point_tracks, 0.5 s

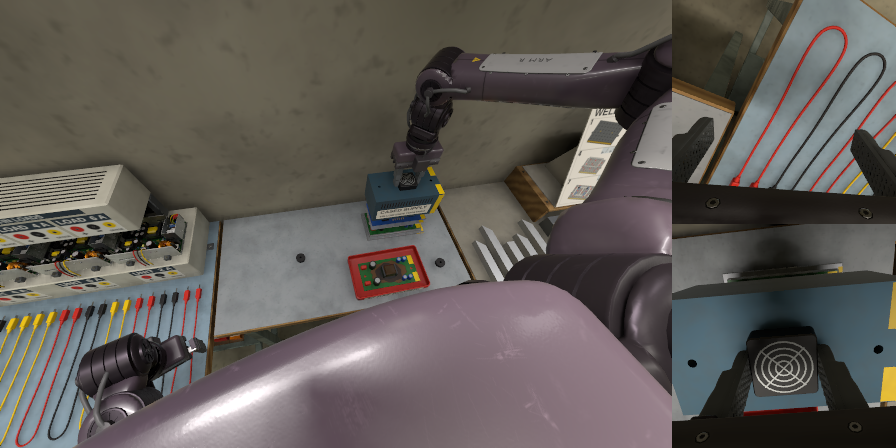R 198 -123 684, 0 53 85, 99 -13 8, 50. L -355 306 533, -18 49 85, -83 39 -40, 110. Base. Camera 747, 0 -53 -85
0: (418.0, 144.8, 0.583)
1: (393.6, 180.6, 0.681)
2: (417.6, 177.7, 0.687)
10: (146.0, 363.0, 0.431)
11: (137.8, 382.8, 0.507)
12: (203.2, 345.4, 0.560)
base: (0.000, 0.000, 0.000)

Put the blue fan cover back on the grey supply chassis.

0: (413.7, 156.8, 0.615)
1: (392.9, 189.1, 0.715)
2: (412.0, 186.7, 0.720)
10: (145.9, 363.0, 0.431)
11: (137.8, 382.8, 0.507)
12: (203.2, 345.5, 0.560)
